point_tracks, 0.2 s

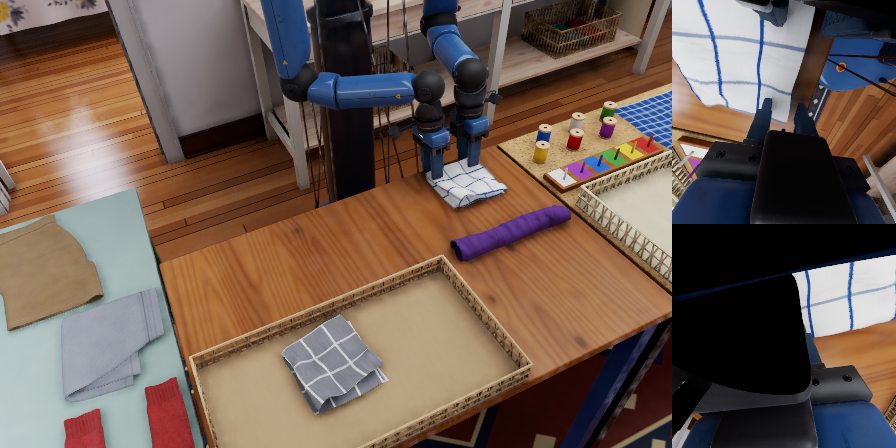R 242 -136 1332, 16 77 62, 39 53 -76, 34. L 338 -170 1357, 12 78 61, -39 -53 76, 34. Base. Camera 872, -7 -71 -70
0: (429.2, 126.8, 1.258)
1: (425.9, 164.2, 1.352)
2: (437.2, 173.9, 1.311)
10: (468.4, 114.1, 1.284)
11: (461.0, 152.1, 1.377)
12: (473.2, 161.3, 1.336)
base: (0.000, 0.000, 0.000)

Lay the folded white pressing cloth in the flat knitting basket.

0: (429.2, 129.6, 1.263)
1: (425.9, 166.6, 1.358)
2: (437.2, 176.3, 1.317)
10: (468.1, 116.6, 1.289)
11: (460.8, 154.3, 1.383)
12: (472.9, 163.5, 1.341)
